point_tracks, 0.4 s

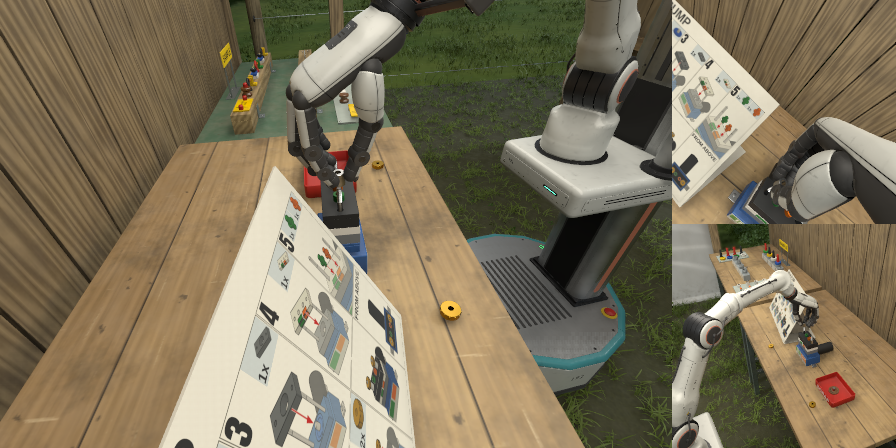R 6 -75 472, 7 77 63, -98 17 -10, 7, tips 22 53 176, 30 80 178, 6 81 178, -18 75 173, -39 78 155. Camera 439, -6 -78 -63
0: (333.3, 81.0, 0.396)
1: (348.6, 168.4, 0.473)
2: (330.0, 171.3, 0.470)
3: (0.022, 0.053, 0.176)
4: (0.030, 0.080, 0.178)
5: (0.006, 0.081, 0.178)
6: (-0.018, 0.075, 0.173)
7: (-0.039, 0.078, 0.155)

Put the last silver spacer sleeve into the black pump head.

0: (333.8, 89.6, 0.402)
1: (346.5, 174.9, 0.479)
2: (332.7, 177.0, 0.477)
3: (0.022, 0.061, 0.173)
4: (0.030, 0.076, 0.176)
5: (0.006, 0.076, 0.176)
7: (-0.039, 0.079, 0.155)
